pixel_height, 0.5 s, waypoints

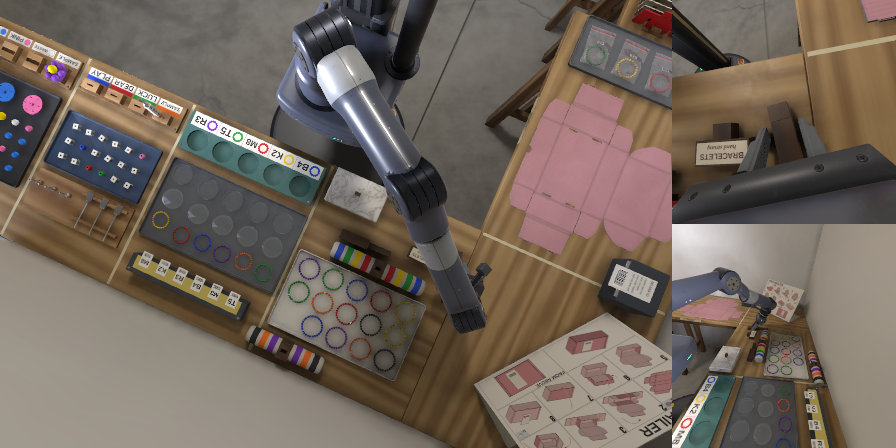R 319 1092 -35, 13 86 49, 96 1 -26, 42. Base. Camera 1108, -1 100 7, 100 1 0

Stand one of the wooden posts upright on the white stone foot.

R453263016500500500458 B500500500
